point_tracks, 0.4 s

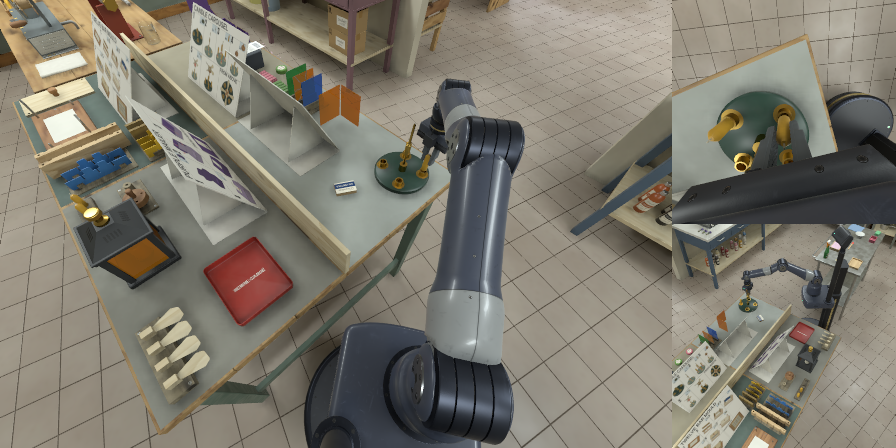R 300 -212 892, -1 54 84, 62 67 -42, 19. Base. Camera 1590, 0 -54 -84
0: (439.2, 127.4, 0.791)
1: (422.5, 154.6, 0.900)
2: (431.6, 161.4, 0.884)
base: (0.000, 0.000, 0.000)

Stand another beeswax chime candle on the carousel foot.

0: (437.8, 130.5, 0.800)
1: (421.9, 157.5, 0.909)
2: (430.0, 163.6, 0.894)
